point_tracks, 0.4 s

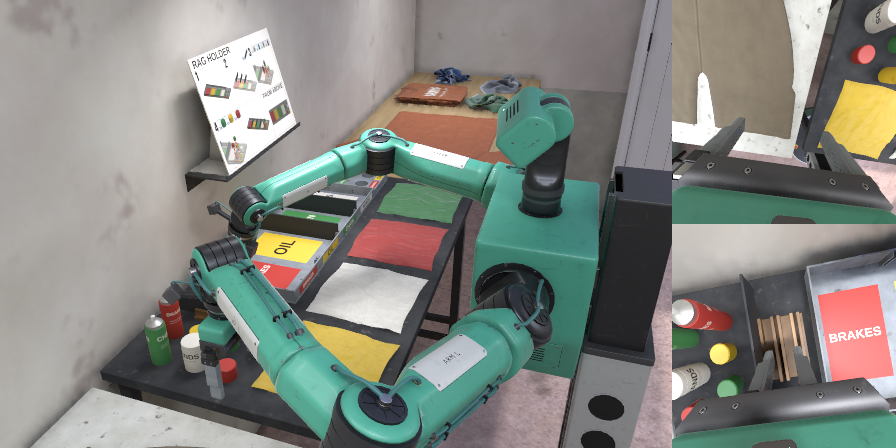R -263 120 1515, -30 78 56, 35 -45 82, 28. L -170 243 1031, 3 88 47, 36 -45 82, 110. Base. Camera 922, -3 -88 -47
0: (239.6, 234.1, 1.448)
1: (224.5, 276.0, 1.495)
2: (234.2, 266.0, 1.535)
10: (226.4, 308.6, 0.975)
11: (252.8, 342.8, 1.084)
12: (214.8, 392.2, 0.978)
base: (0.000, 0.000, 0.000)

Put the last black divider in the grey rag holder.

0: (228.2, 253.4, 1.413)
1: (213.7, 295.9, 1.461)
2: (223.9, 285.1, 1.500)
10: (226.5, 308.7, 0.975)
11: (252.9, 342.9, 1.084)
12: (214.9, 392.3, 0.978)
